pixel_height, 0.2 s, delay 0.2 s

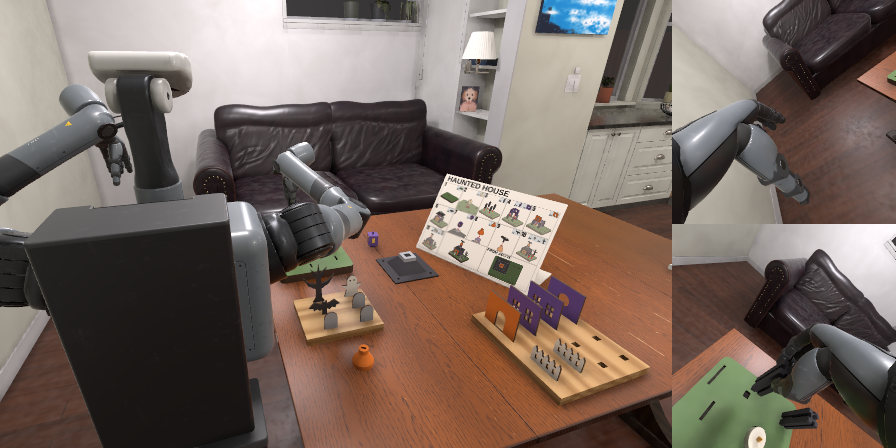R -164 487 1290, 0 100 5, -36 -5 93, 19, tips 17 29 123, 25 65 124, 6 64 124, -14 43 57. L -584 301 970, 0 100 0, 31 0 -95, 96, tips 17 13 122, 29 -106 123, 6 -107 125, -18 -107 121. Base. Camera 673, 0 42 91, 100 -1 0

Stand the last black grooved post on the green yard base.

R291207145500500500485t505535485i499483494m500483493r500500500 L120174371 B500500500
